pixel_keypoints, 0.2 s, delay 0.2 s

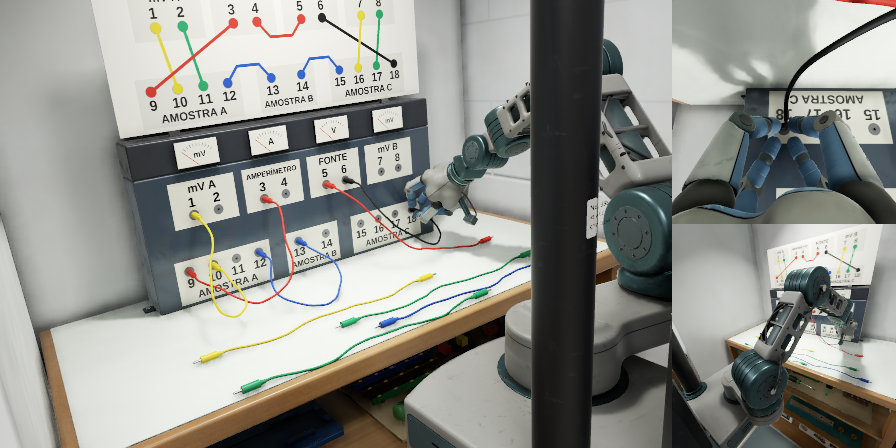R 204 -42 1319, -37 39 84, -87 -46 -16, 19, tips 0 -19 158, 21 0 158, 0 19 157, -19 0 157. Base. Camera 441, -10 -95 -28

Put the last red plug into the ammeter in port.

R611435496591475496577464496t500500500i499500500m500500500r501500500 B500500500
